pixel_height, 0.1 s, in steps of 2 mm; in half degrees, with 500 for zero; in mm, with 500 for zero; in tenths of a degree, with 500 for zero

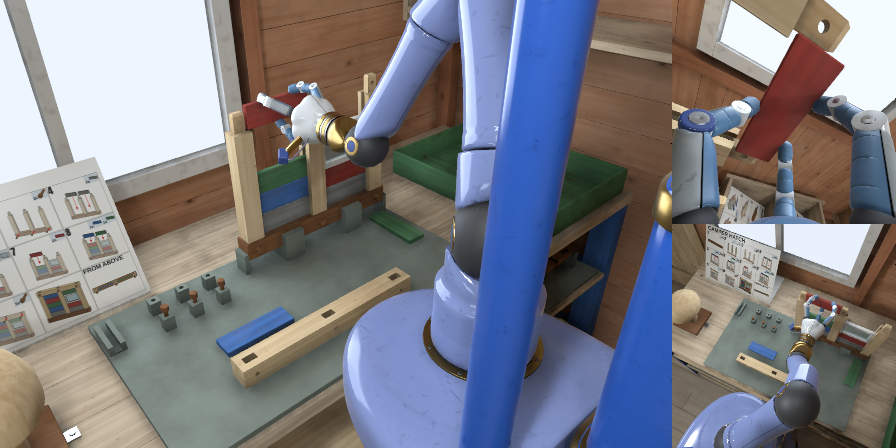R -121 376 1054, -64 -1 77, 1 -100 -1, 62, tips 0 -36 147, 34 22 147, -34 22 147. Base. Camera 1519, -2 53 85, 100 3 0

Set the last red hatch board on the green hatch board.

R276103571500500500485t500518494i495488498m506487498
